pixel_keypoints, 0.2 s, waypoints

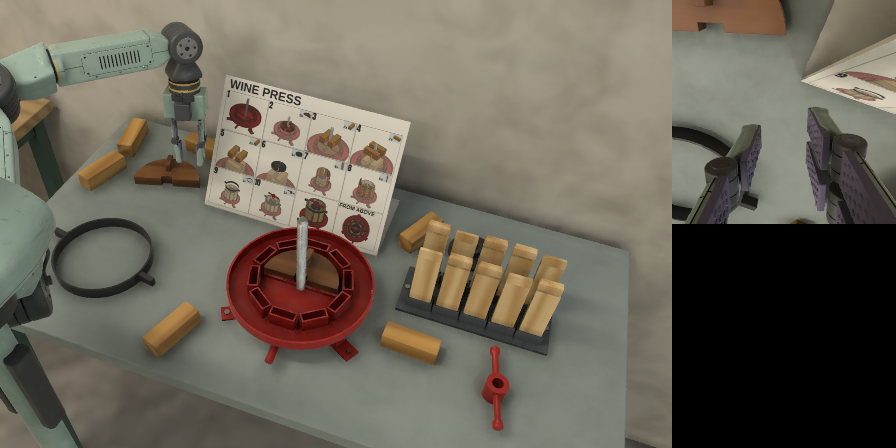R -318 -153 1405, -6 83 56, 100 4 5, 32. Base. Camera 1068, 6 -69 -72

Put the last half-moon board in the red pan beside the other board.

R350318500 B505505502
